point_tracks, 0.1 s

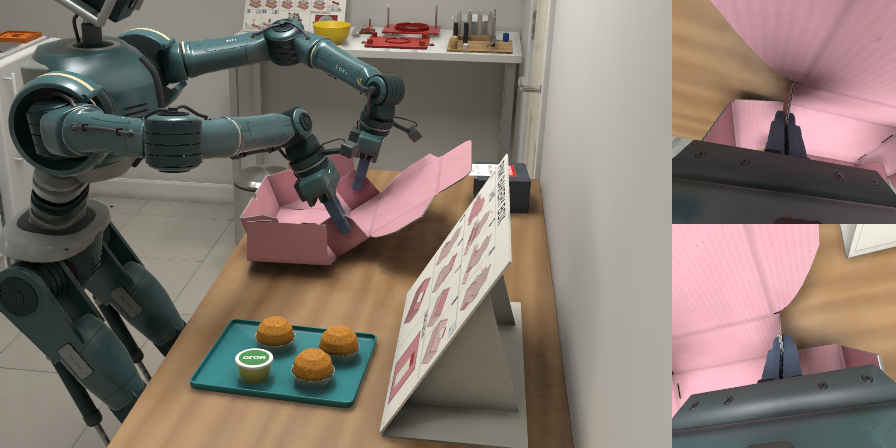R 15 4 1728, 46 84 28, -13 37 -92, 2. L 47 -84 1949, -25 88 40, -14 38 -92, 2. Base. Camera 723, 0 -93 -38
0: (313.0, 169.0, 1.695)
1: (343.9, 222.7, 1.738)
2: (342.4, 227.1, 1.718)
10: (372.7, 129.6, 1.901)
11: (356.7, 184.5, 1.939)
12: (358.0, 180.9, 1.959)
base: (0.000, 0.000, 0.000)

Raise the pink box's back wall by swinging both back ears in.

0: (312.2, 168.9, 1.695)
1: (344.5, 220.2, 1.747)
2: (341.7, 228.8, 1.709)
10: (372.6, 129.6, 1.900)
11: (356.6, 184.2, 1.940)
12: (357.8, 180.9, 1.958)
